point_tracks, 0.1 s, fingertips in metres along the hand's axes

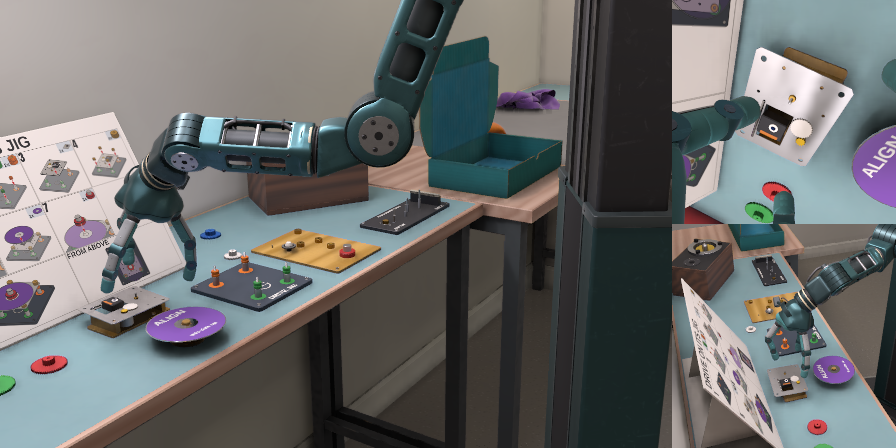R -305 63 1269, -25 90 37, 63 44 -64, 108, tips 0 -28 152, 68 39 153, -70 40 153. Base. Camera 543, -3 -95 -32
0: (150.0, 193.3, 1.225)
1: (117.8, 245.2, 1.310)
2: (157.5, 284.3, 1.229)
3 thumb: (0.000, -0.028, 0.152)
4 index: (0.068, 0.039, 0.153)
5 middle: (-0.070, 0.040, 0.153)
base: (0.000, 0.000, 0.000)

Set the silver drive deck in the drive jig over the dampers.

0: (126.3, 199.9, 1.233)
1: (101.3, 258.0, 1.314)
2: (147.6, 288.2, 1.236)
3 thumb: (0.000, -0.027, 0.152)
5 middle: (-0.069, 0.040, 0.153)
base: (0.000, 0.000, -0.001)
